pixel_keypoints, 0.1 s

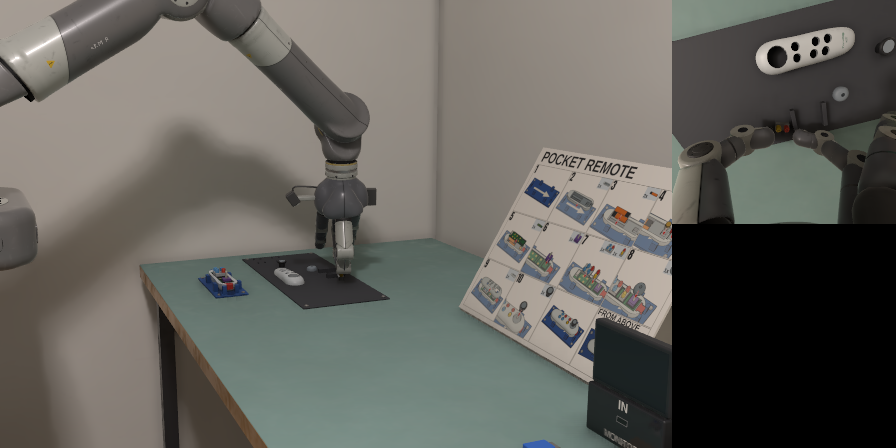R 9 81 1586, 0 96 27, -10 -27 96, 21, tips 0 -24 158, 30 123 159, 0 21 161, -30 125 156. Camera 404, -1 -98 -19

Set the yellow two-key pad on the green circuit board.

R504475501505573499503560502t500500500i500502499m500500500r500500500
